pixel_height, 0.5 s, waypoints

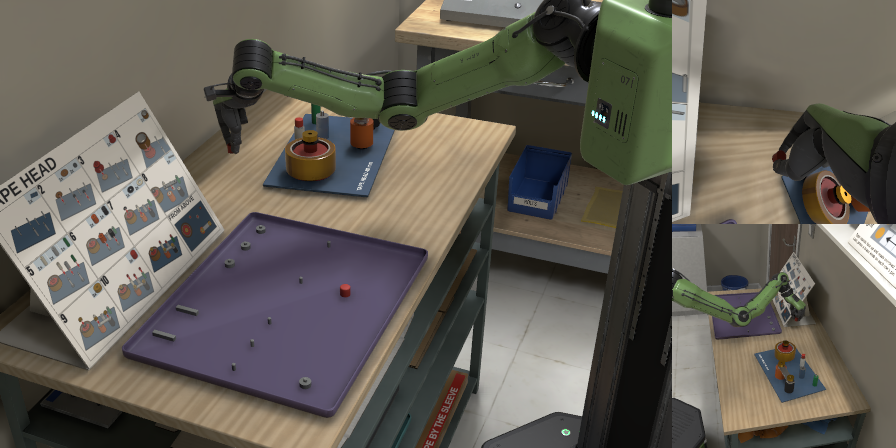R -213 787 1530, 1 100 0, -45 0 89, 5, tips 15 32 124, 16 60 126, 7 45 62, -10 42 56. Base. Camera 918, -1 54 84, 100 2 0

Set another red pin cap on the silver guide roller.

R231141131500500500495t501511497i502489496m500500500r500500500 B500500373
